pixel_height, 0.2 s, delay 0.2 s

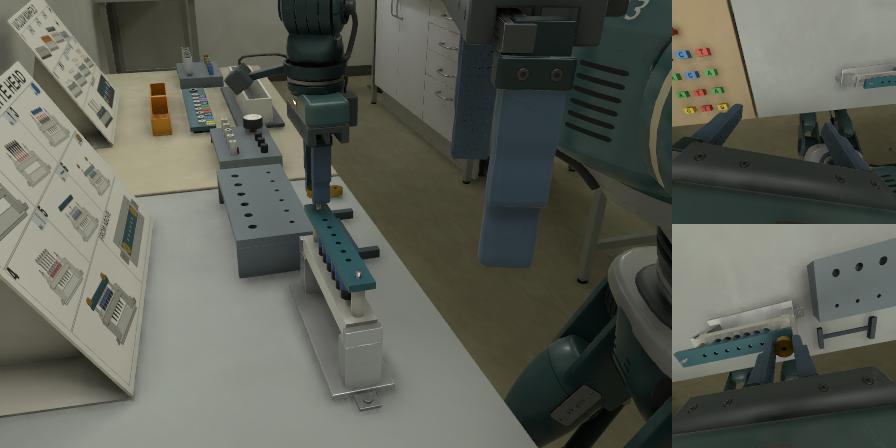R -22 301 685, 0 100 0, -27 0 96, 24. L 73 117 277, 0 100 0, 7 0 100, 110. Base. Camera 458, 0 46 89, 100 0 0

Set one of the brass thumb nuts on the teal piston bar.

R317193148500500500476 L485177341
